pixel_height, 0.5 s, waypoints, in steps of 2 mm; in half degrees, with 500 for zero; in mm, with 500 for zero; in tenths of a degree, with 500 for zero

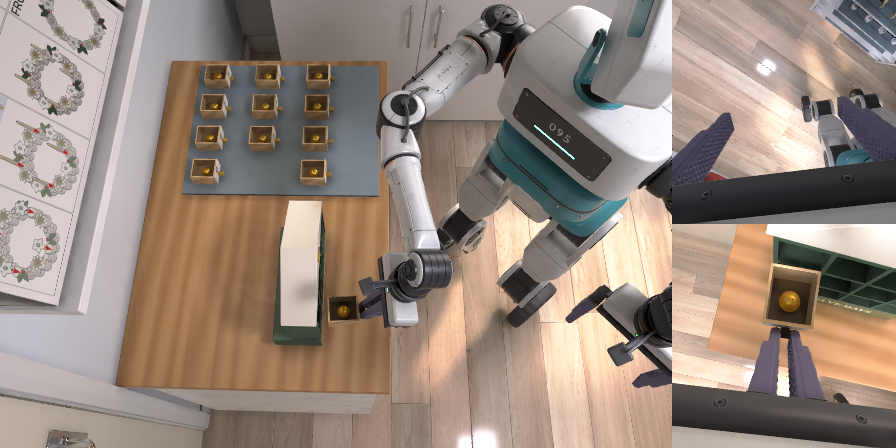R 24 1107 276, -37 93 -2, -6 0 100, 11. L 414 943 169, 0 100 0, -65 0 76, 128. Base. Camera 2126, -3 92 39, 100 3 0

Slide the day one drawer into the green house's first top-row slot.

R359307510500500500490 L606346592
